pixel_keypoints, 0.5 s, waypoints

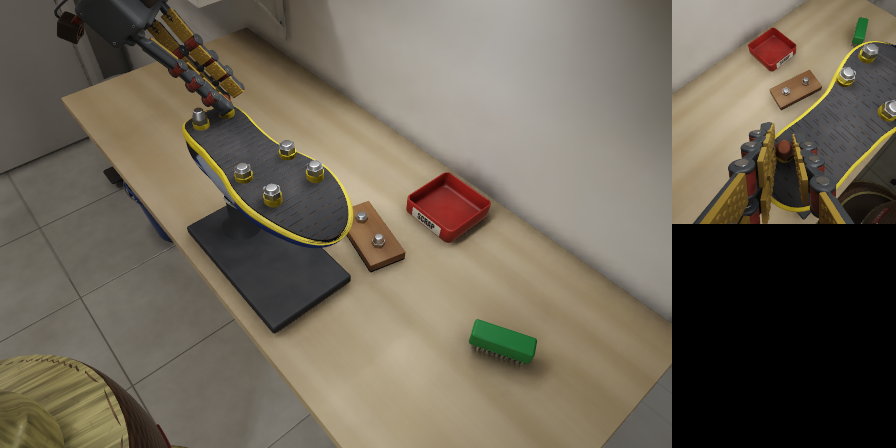R -149 -166 662, 60 55 59, -3 75 -66, 17. Camera 632, -1 -66 -75

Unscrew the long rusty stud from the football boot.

R311230445378299492390317503
